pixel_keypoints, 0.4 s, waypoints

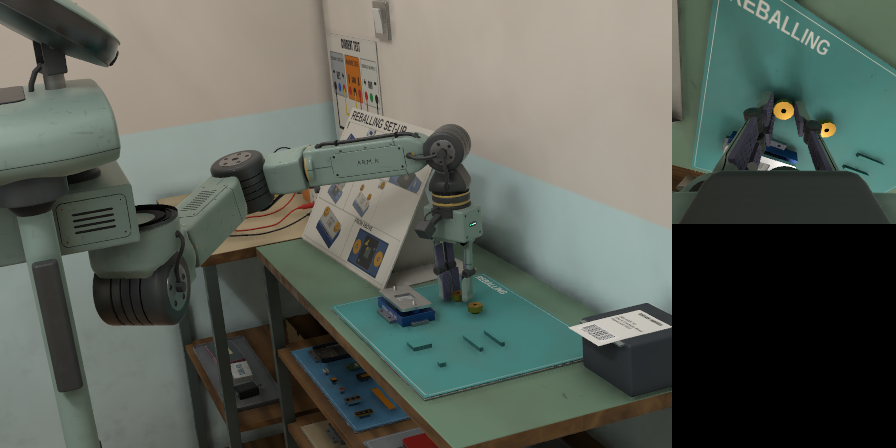R 208 110 1766, 10 95 28, 69 13 -71, 26. Camera 638, -11 -96 -27

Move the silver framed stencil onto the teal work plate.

R615494500608591502633599499
